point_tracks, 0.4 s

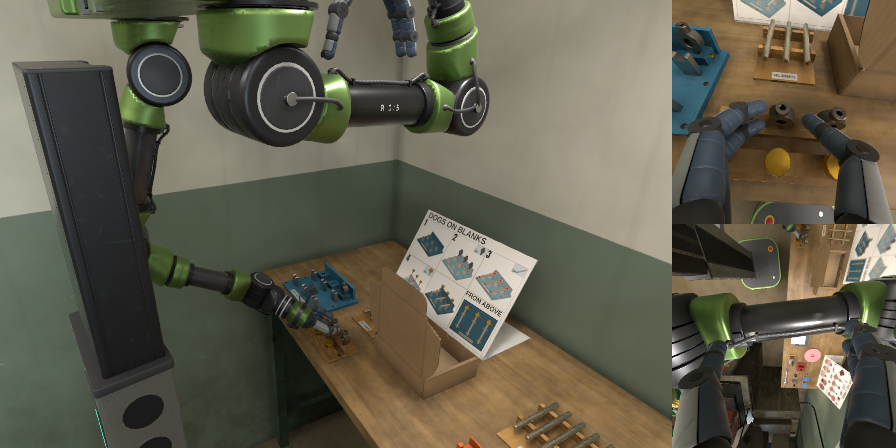R 50 -257 634, 0 92 39, 80 -24 55, 126, tips 0 -75 146, 12 74 147, -12 74 147. L -13 281 1229, 72 37 59, 48 34 -81, 39, tips 0 29 145, 12 -27 146, -12 -28 146. Base. Camera 1642, 0 -92 -39
0: (371.8, -50.1, 0.587)
1: (328.5, 46.9, 0.594)
2: (404.9, 45.6, 0.675)
3: (0.000, -0.075, 0.146)
4: (0.012, 0.074, 0.147)
5: (-0.012, 0.074, 0.147)
10: (297.6, 312.6, 1.158)
11: (335.6, 328.8, 1.205)
12: (325.5, 317.6, 1.253)
13: (0.000, 0.029, 0.145)
14: (0.012, -0.027, 0.146)
15: (-0.012, -0.028, 0.146)
base: (0.000, 0.000, 0.000)

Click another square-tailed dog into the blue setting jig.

0: (371.4, -50.3, 0.587)
1: (328.0, 46.8, 0.594)
2: (404.6, 45.6, 0.674)
10: (299.7, 314.1, 1.163)
11: (337.5, 330.3, 1.210)
12: (327.3, 319.1, 1.258)
13: (0.000, 0.028, 0.145)
15: (-0.012, -0.029, 0.146)
